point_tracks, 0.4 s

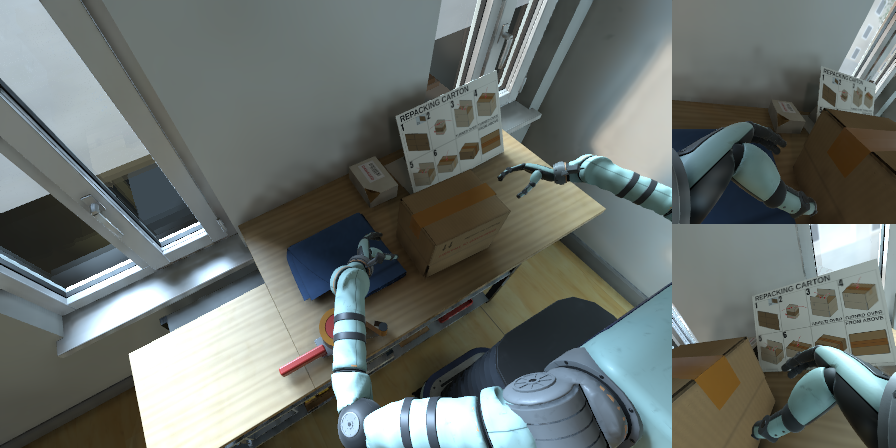R 525 -115 1027, -75 61 26, -38 -72 58, 69, tips 13 -2 104, 18 81 105, 3 80 105. L 139 61 944, 83 -3 55, 45 63 -63, 70, tips 13 2 104, 18 -81 105, 3 -80 105. Base. Camera 983, -7 -55 -83
0: (545.9, 158.4, 0.996)
1: (520.1, 194.7, 1.001)
2: (499.8, 175.3, 1.054)
3: (0.013, -0.002, 0.104)
4: (0.018, 0.081, 0.105)
5: (0.003, 0.080, 0.105)
10: (350.3, 248.3, 0.878)
11: (394.4, 256.4, 0.916)
12: (376.9, 234.5, 0.973)
13: (0.013, 0.002, 0.104)
14: (0.018, -0.081, 0.105)
15: (0.003, -0.080, 0.105)
base: (0.000, 0.000, 0.000)

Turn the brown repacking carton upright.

0: (544.5, 169.1, 0.995)
1: (511.8, 202.4, 1.021)
2: (496.3, 177.3, 1.046)
3: (0.013, -0.002, 0.105)
10: (360.8, 253.3, 0.883)
11: (399.4, 256.9, 0.944)
12: (382.9, 229.7, 0.972)
